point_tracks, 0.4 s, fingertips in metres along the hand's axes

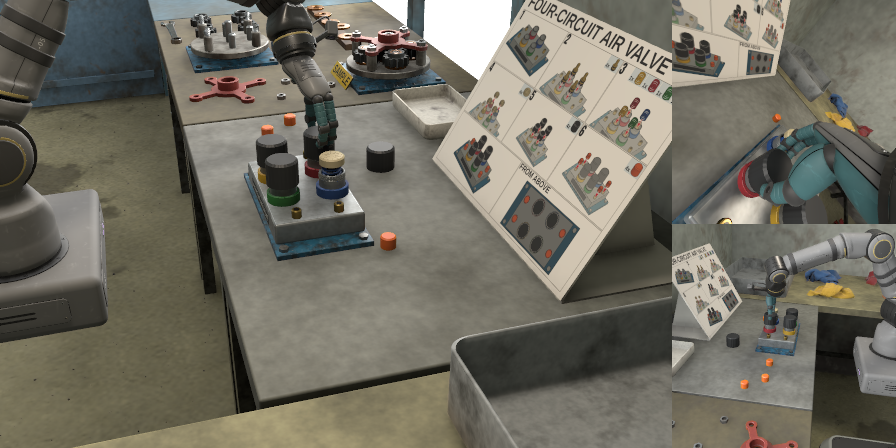R -26 -135 1180, 3 86 50, 37 46 -81, 39, tips 13 12 105, 20 64 105, 5 64 105. Base. Camera 562, -2 -87 -49
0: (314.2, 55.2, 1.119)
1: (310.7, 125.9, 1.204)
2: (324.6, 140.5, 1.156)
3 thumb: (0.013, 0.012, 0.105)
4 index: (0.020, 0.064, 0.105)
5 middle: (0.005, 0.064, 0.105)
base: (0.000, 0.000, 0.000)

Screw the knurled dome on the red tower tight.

0: (315.0, 54.1, 1.122)
1: (323.3, 127.1, 1.198)
2: (312.4, 138.0, 1.162)
3 thumb: (0.016, 0.033, 0.100)
4 index: (0.019, 0.054, 0.103)
5 middle: (0.005, 0.055, 0.103)
